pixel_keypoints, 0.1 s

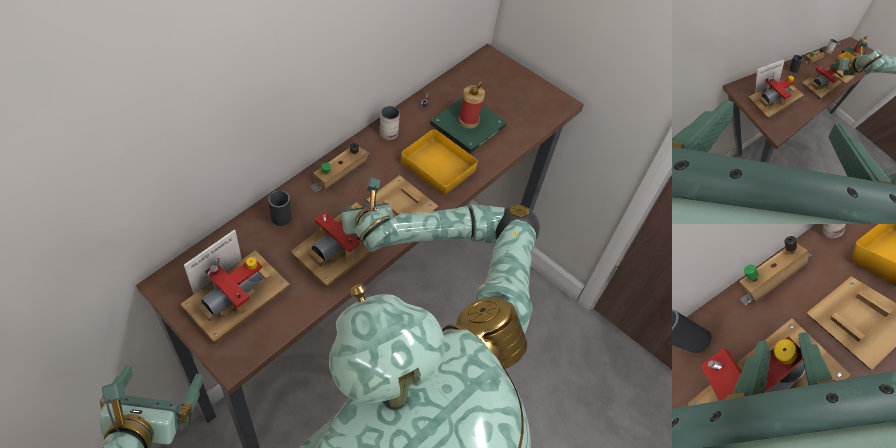R 55 -33 1680, -15 -23 96, 98 -17 11, 34. L -290 258 1179, 13 -45 88, 99 10 -10, 110. Base. Camera 1440, -1 -58 -81

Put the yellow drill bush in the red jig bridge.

R532494500509481500535475500 L299805500 B500500500
